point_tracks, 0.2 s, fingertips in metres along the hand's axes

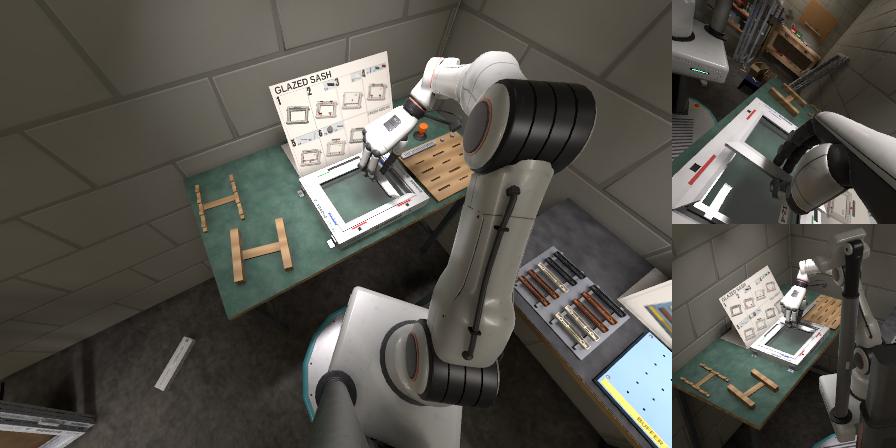R 134 -166 779, -7 51 86, -88 37 -29, 18, tips 22 47 176, 34 86 177, 9 86 178, -14 58 84, -30 58 75. Base. Camera 698, 0 -48 -87
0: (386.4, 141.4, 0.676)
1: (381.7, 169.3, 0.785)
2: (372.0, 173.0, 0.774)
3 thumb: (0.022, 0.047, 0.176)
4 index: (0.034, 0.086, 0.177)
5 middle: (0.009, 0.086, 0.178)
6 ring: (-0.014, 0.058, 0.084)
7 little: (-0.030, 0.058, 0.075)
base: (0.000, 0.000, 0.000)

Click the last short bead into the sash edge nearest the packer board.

0: (393.0, 136.5, 0.675)
1: (392.1, 162.5, 0.784)
2: (386.1, 165.7, 0.782)
3 thumb: (0.023, 0.058, 0.173)
4 index: (0.032, 0.080, 0.175)
5 middle: (0.009, 0.080, 0.175)
6 ring: (-0.015, 0.059, 0.081)
7 little: (-0.030, 0.058, 0.073)
